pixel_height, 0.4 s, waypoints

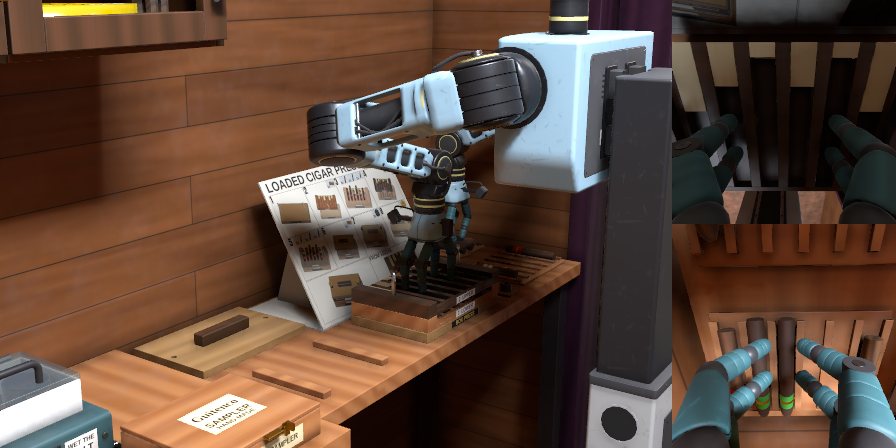R 268 576 2117, 0 100 0, -60 0 -80, 24, tips 19 -20 131, 19 20 131, -19 20 131, -19 -20 131. L 174 550 1700, 1 100 -1, 61 0 79, 87, tips 19 51 131, 19 -53 131, -19 -51 131, -19 52 131. Base. Camera 617, 0 25 97, 100 1 0

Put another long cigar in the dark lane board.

R450233041500500500501t500500500i500500500m500500500r500499500 L415252128500491501498t500500500i500502500m500500500r500500500 B500500500
